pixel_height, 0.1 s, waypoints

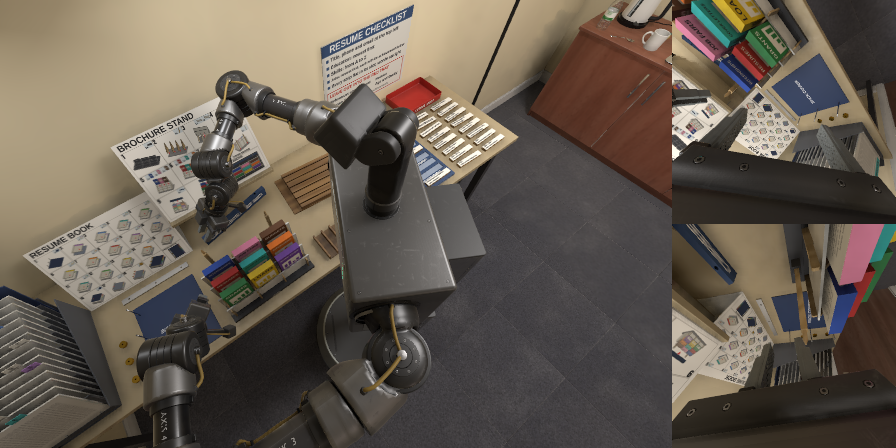R -453 889 464, -51 82 -26, 59 12 -80, 30. L -399 828 185, -39 83 40, -33 28 -90, 98. Base. Camera 1184, -3 87 49, 100 3 0

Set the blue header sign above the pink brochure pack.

R223224184549507488516 L193316356 B500500500
